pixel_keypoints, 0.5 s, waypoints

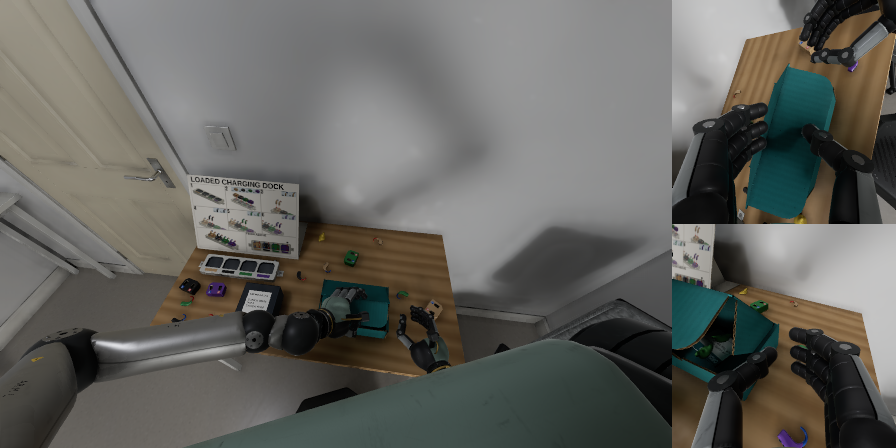R 213 270 714, -20 -50 84, 95 -30 5, 14, tips 0 -17 145, 23 15 147, 0 15 147, -23 15 147. L 56 226 672, 55 7 83, 10 98 -15, 39, tips 0 30 145, 23 -27 146, 0 -26 147, -23 -28 146. Base. Head -14 50. Camera 1648, 0 -64 -77

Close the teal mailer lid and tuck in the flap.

R594629553564601557571595562t500500499i500500500m500499500r500500500 L496645504522646503519609504t500500500i500500500m500500500r500501500
